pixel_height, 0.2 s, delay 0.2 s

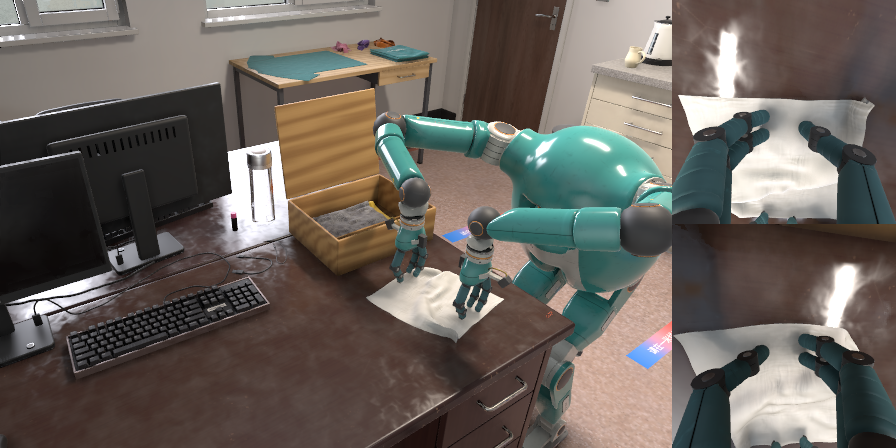R 190 782 1077, 0 100 0, 73 0 68, 32, tips 0 -25 145, 12 24 147, -12 24 147. L 320 783 938, -1 100 0, -72 0 -69, 32, tips 0 25 146, 12 -24 147, -12 -24 147. Base. Camera 810, 0 51 86, 100 -1 0

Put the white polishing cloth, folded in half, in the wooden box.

R406275020500500500499t500500500i500499500m500500500 L467310019500500500499t500500500i500500500m500500500
